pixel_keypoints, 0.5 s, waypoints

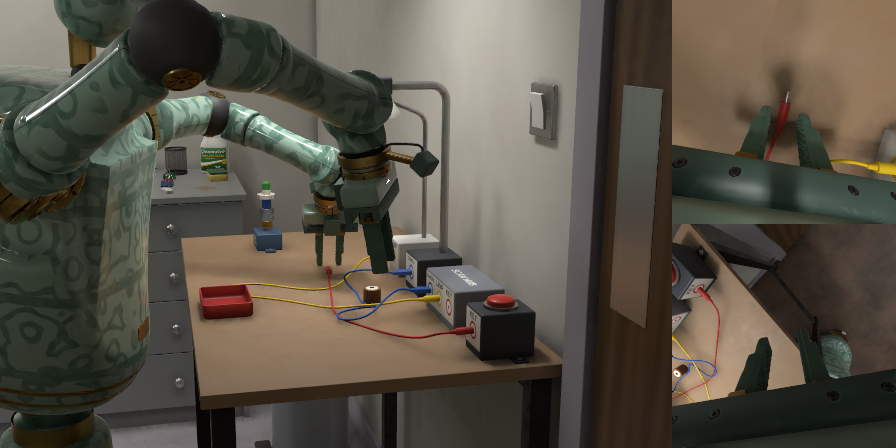R 63 46 1161, 18 92 34, -28 38 -88, 30. L -15 73 1830, -3 89 45, 99 -3 12, 29. Base. Camera 503, -1 -98 -22

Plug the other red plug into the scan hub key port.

R531423500 L493487503503563503482564503 B500500500
